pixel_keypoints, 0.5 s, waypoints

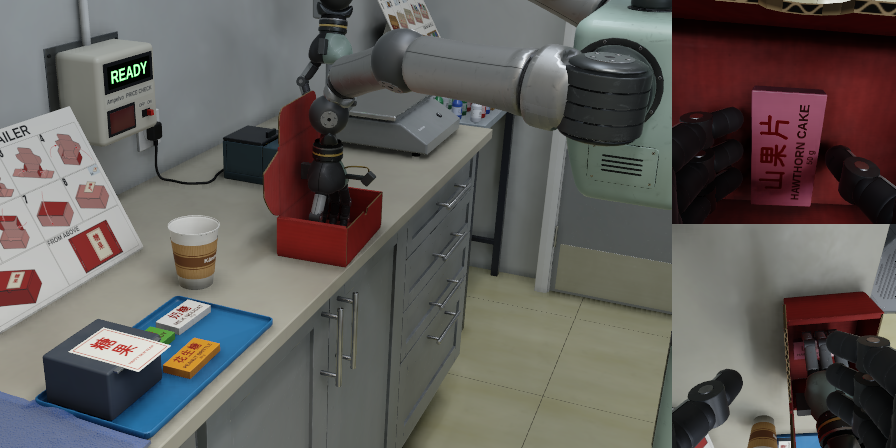R -21 -248 1847, -9 99 13, 94 13 -32, 56, tips 0 -37 145, 23 36 147, 0 36 147, -23 36 147. L -21 10 1767, -3 93 36, -35 33 -88, 55, tips 0 37 145, 23 -35 147, 0 -35 147, -23 -36 147. Base. Camera 1598, 2 -93 -37

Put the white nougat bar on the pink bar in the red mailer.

R494235500471319500507324499t500500500i500499500m500500500r500500500 L491377480482474478496455482t500500500i500500500m500500500r500500500 B500499500
